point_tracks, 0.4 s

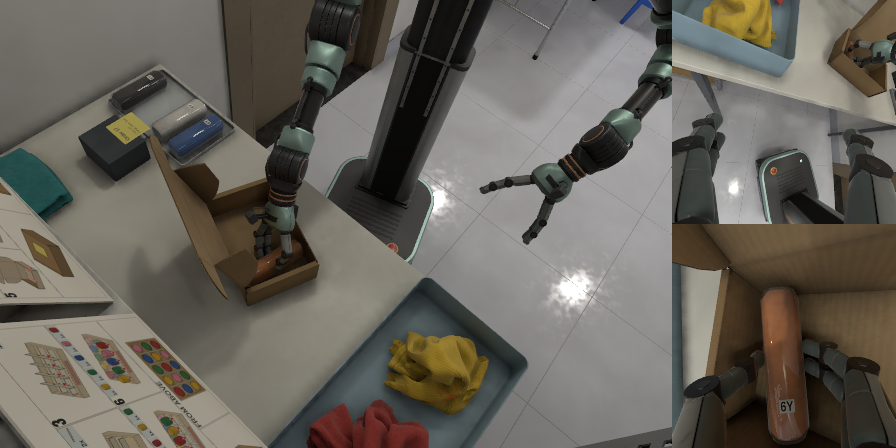R -150 81 1144, -21 88 42, -62 -45 64, 38, tips 0 -28 145, 12 26 146, -12 27 146. L 390 -25 1119, -69 58 43, -68 -73 -10, 126, tips 0 75 146, 12 -74 147, -12 -74 146. Base. Camera 1080, 12 -50 -86
0: (278.7, 211.7, 1.093)
1: (277.3, 264.1, 1.125)
2: (263.9, 251.8, 1.162)
3: (0.000, -0.028, 0.145)
4: (0.012, 0.026, 0.146)
5: (-0.012, 0.027, 0.146)
10: (553.5, 179.3, 1.067)
11: (486.1, 188.2, 1.112)
12: (527.4, 235.4, 1.126)
13: (0.000, 0.075, 0.146)
14: (0.012, -0.074, 0.147)
15: (-0.012, -0.074, 0.146)
base: (0.000, 0.000, 0.000)

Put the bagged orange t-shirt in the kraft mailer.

0: (278.7, 211.6, 1.093)
1: (275.8, 262.6, 1.129)
2: (265.4, 253.1, 1.158)
4: (0.012, 0.027, 0.146)
5: (-0.012, 0.028, 0.146)
14: (0.012, -0.073, 0.147)
15: (-0.012, -0.073, 0.146)
